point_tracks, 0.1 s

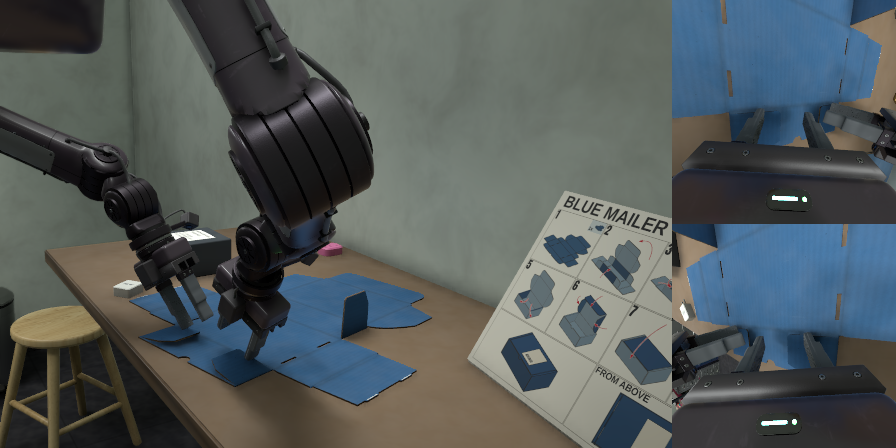R -146 168 953, -28 70 65, 68 63 -39, 56. L -228 149 1021, 47 88 4, 64 -31 -70, 56. Base. Camera 427, 4 -97 -23
0: (253.6, 283.6, 0.875)
1: (222.2, 317.7, 0.968)
2: (253.5, 352.9, 0.938)
10: (157.2, 250.2, 1.016)
11: (205.2, 310.5, 0.995)
12: (182.2, 320.5, 1.048)
base: (0.000, 0.000, 0.000)

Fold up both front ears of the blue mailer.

0: (251.9, 286.4, 0.877)
1: (220.5, 320.0, 0.969)
2: (251.6, 355.4, 0.940)
10: (157.9, 253.1, 1.016)
11: (205.8, 313.6, 0.994)
12: (182.8, 323.6, 1.046)
